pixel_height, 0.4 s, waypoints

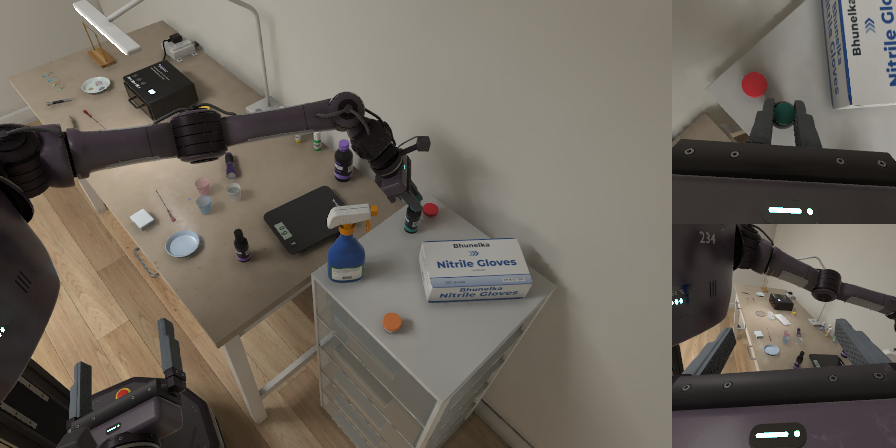R -266 566 256, -33 7 94, 88 -33 33, 110. L 184 809 729, 55 83 -6, -11 0 -99, 20. Camera 1038, 0 77 63, 100 0 0

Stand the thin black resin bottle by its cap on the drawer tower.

R124351472 L416201229500500500522
